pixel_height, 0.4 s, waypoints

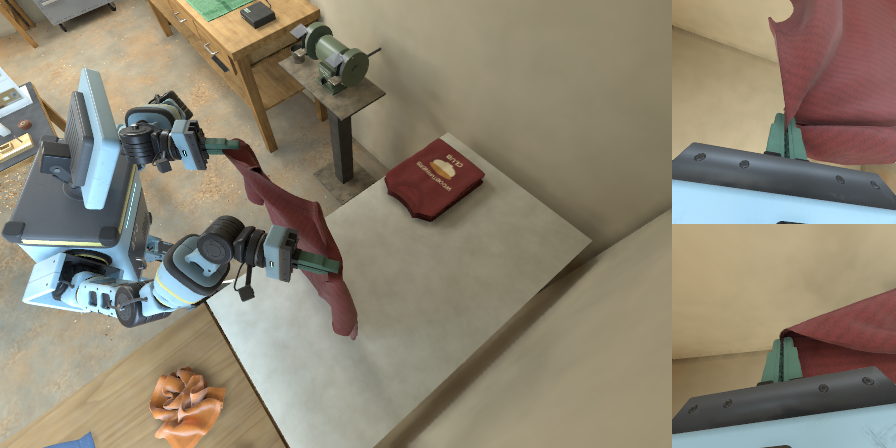R -48 567 218, 96 16 -23, -20 97 -17, 2. L -275 570 521, 99 15 4, -14 98 -10, 2. Base. Camera 1215, -6 88 48, 100 7 0

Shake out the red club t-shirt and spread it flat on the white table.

R324256701500500497498 L223131693500500498498 B500500500
